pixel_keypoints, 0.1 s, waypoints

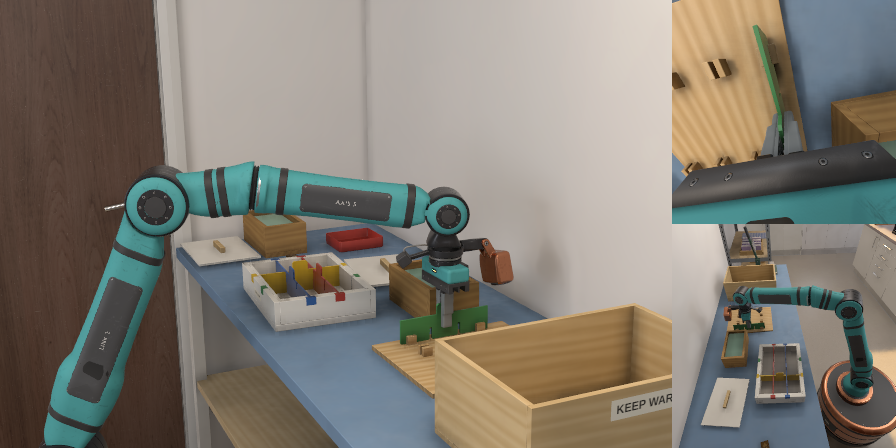R 217 191 1862, 2 97 25, -39 -22 90, 3. Base. Camera 703, -3 -97 -25

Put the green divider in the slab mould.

R606525494609613496604610493 B501500500
